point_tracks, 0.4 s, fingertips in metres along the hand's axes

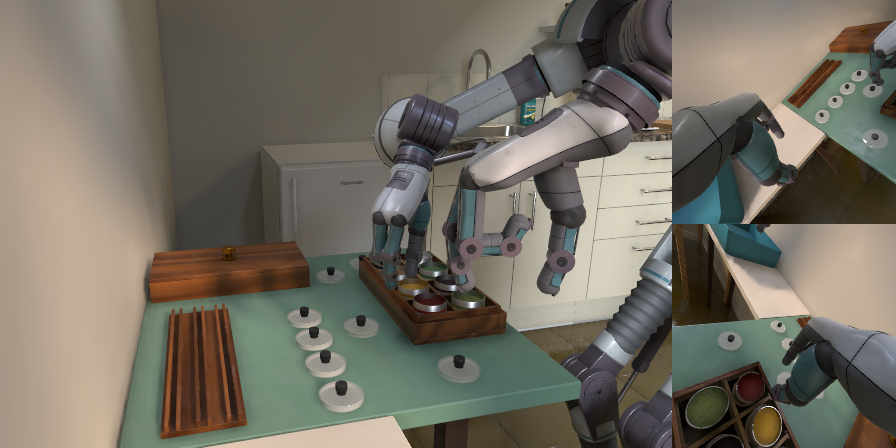R 103 76 869, 1 96 26, -60 22 -77, 24, tips 22 27 154, 22 88 155, 9 54 92. L 164 48 526, 0 96 27, 99 2 -10, 36, tips 21 -19 153, 21 -97 155, 9 -55 92. Base. Camera 1196, -1 -96 -28
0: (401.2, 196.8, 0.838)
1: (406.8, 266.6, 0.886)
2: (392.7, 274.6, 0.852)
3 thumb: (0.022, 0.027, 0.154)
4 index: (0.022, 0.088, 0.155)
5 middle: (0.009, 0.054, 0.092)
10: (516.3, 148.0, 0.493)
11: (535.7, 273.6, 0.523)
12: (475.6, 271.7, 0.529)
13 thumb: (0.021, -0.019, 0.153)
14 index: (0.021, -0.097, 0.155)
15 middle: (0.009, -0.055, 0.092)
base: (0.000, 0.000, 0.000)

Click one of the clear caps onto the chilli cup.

0: (361.6, 213.4, 0.846)
1: (368.4, 282.7, 0.890)
2: (353.1, 288.7, 0.866)
3 thumb: (0.021, 0.033, 0.153)
4 index: (0.023, 0.081, 0.155)
5 middle: (0.009, 0.055, 0.093)
10: (516.0, 148.3, 0.493)
11: (535.2, 273.8, 0.523)
12: (475.5, 271.9, 0.528)
14 index: (0.021, -0.097, 0.154)
